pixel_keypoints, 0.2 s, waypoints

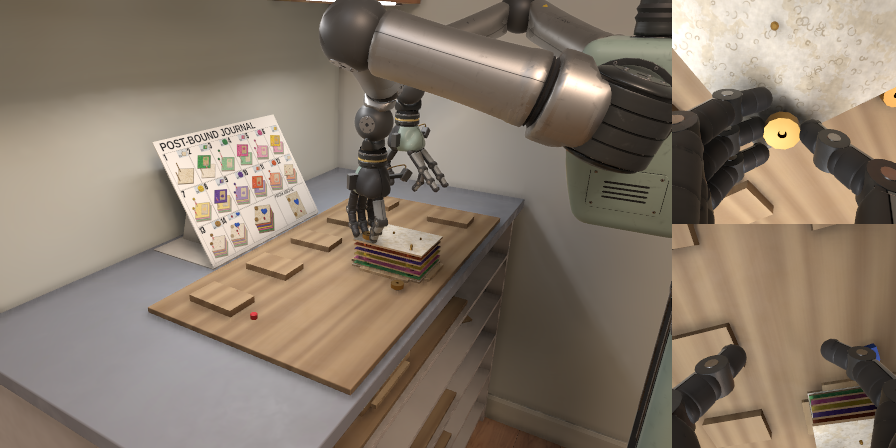R 170 -105 1302, -1 93 37, 78 24 -57, 52, tips 0 -36 145, 23 103 129, 0 34 147, -23 103 129. L 72 16 1096, -1 93 37, 39 34 -85, 22, tips 0 20 144, 23 -17 145, 0 -20 146, -23 -17 145. Base. Camera 1373, 1 -93 -37

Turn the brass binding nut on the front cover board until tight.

R569366500555433499577440502t500500500i500500500m500500500r500500500 L535429500533513505532506495t500492498i500502500m500506499r500503500 B500500500
